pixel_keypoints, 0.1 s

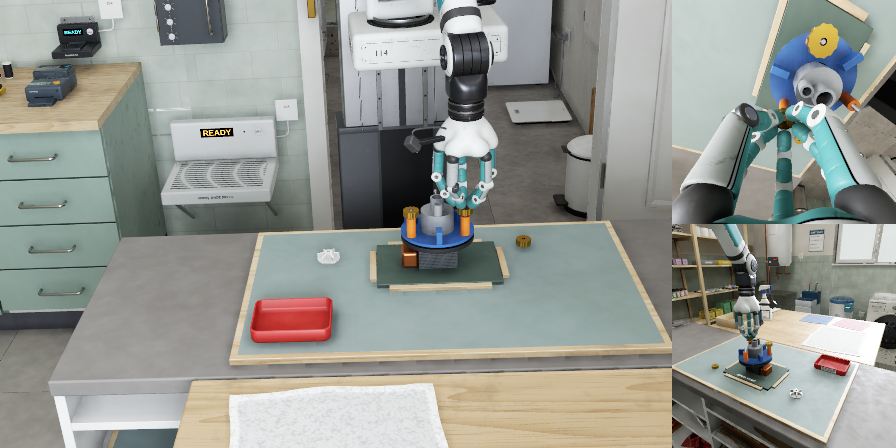R 222 -46 1612, 5 89 45, 55 -40 73, 16, tips 0 -15 146, 17 -7 148, 11 14 148, -8 12 147, -15 -5 147. Base. Camera 849, -6 -89 -44

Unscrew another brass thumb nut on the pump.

R628362500621463504635456496t500499501i498502499m498499499r499500500l500500500 B500500500
